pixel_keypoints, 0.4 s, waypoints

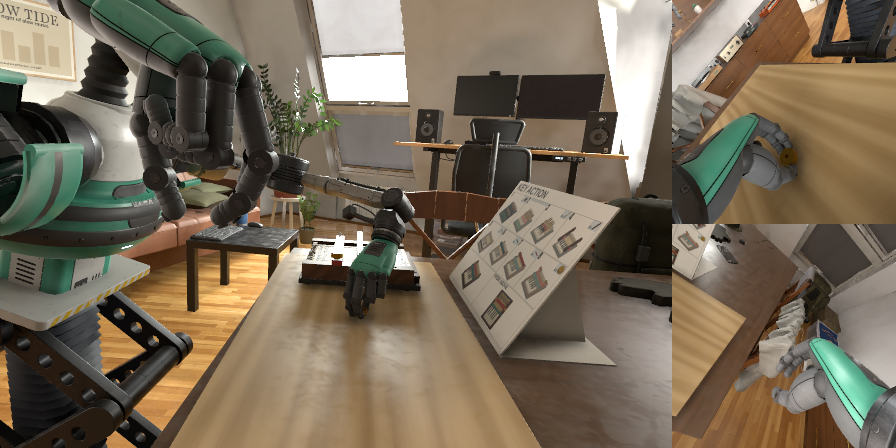R -90 -14 293, -4 98 20, 99 7 -13, 22, tips 15 28 124, 24 65 125, 6 65 125, -10 40 66, -22 39 59. L 48 164 856, -8 98 17, 49 -11 86, 22, tips 15 -25 125, 24 -63 125, 6 -62 125, -10 -40 66, -22 -39 59. Base. Camera 352, 5 -98 -20

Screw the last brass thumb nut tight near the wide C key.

R362177500t500500500i500500500r500500500l500500500 L530518495527607486521612503t501487497i499504499m500504498r500500495l502500496 B500500500
